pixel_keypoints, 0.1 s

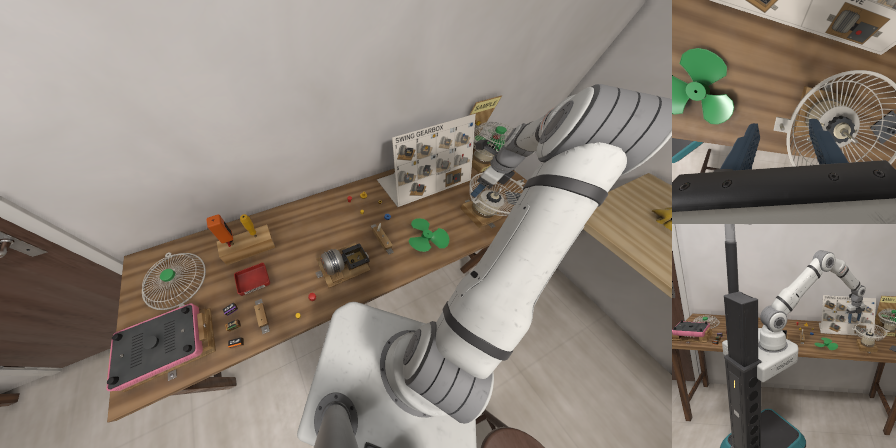R 519 -129 806, 4 44 90, 73 -63 27, 56. Base. Head 17 56. Camera 795, 0 -57 -82

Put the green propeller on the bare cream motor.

R646433505622471510630447510 B500500500
